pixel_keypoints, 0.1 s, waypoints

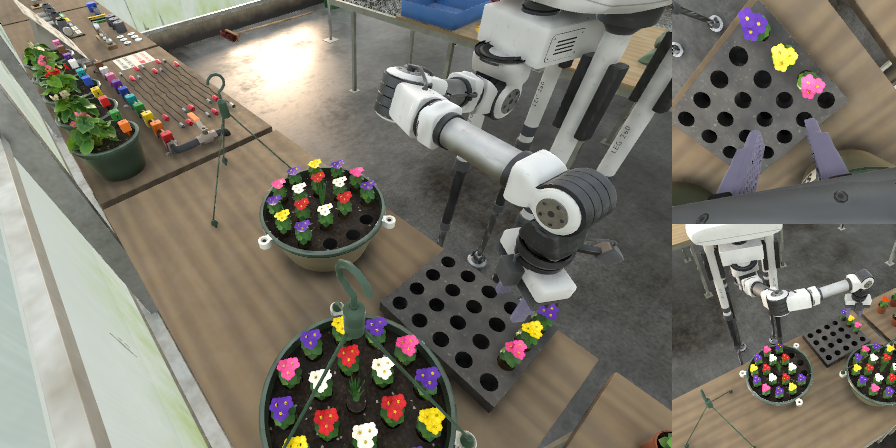R 284 125 575, 5 67 74, 14 73 -67, 42. Base. Camera 1557, -5 -68 -73

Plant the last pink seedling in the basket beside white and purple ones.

R715608520677640516696693516 B499500500
